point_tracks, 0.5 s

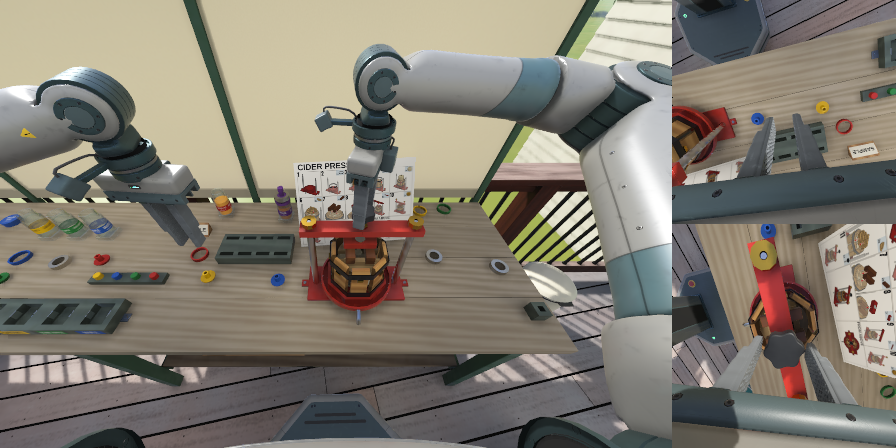R 62 -26 502, 0 69 72, 35 -68 64, 63. L -304 31 467, 0 69 73, -100 -6 6, 26. Base. Head -1 46. Camera 664, 0 -69 -72
0: (368.1, 164.4, 0.415)
1: (357.2, 224.1, 0.475)
2: (367.4, 200.2, 0.529)
10: (155.7, 192.3, 0.379)
11: (178.5, 236.9, 0.468)
12: (199.8, 238.4, 0.465)
base: (0.000, 0.000, 0.000)
head: (-0.019, 0.804)

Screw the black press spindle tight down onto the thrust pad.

0: (368.3, 164.2, 0.415)
1: (350.4, 215.9, 0.492)
2: (374.3, 207.1, 0.512)
10: (155.7, 192.3, 0.379)
11: (178.4, 236.9, 0.468)
12: (199.7, 238.4, 0.465)
